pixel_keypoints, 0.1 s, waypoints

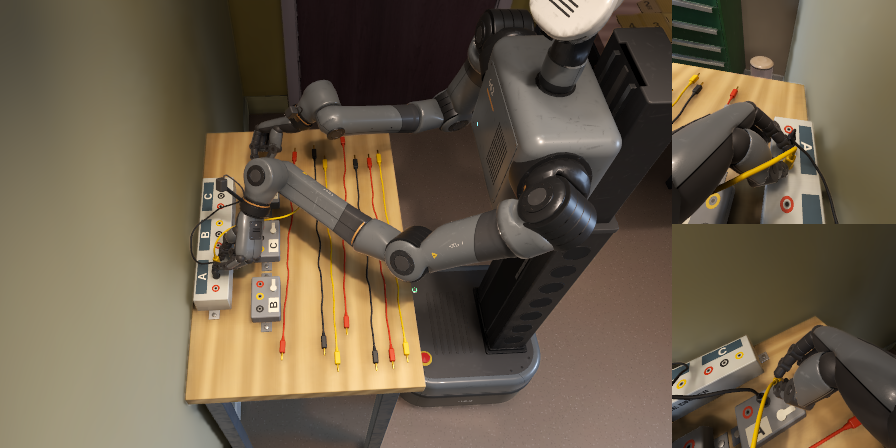R -183 -152 1416, -32 91 27, -76 -41 50, 0, tips 15 37 123, 24 57 124, 6 45 64, -14 43 57. L -255 81 1267, -69 46 55, -36 -89 30, 0, tips 5 -36 122, 24 -54 124, 6 -45 63, -14 -43 56. Base. Camera 1187, 1 -54 -84

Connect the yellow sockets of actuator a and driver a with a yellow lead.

R438336500427408500421404500t502505498i499494498m500499501r500500499 L416519501381546503385565501t512508502i501489502m500500507r500503506 B500500500
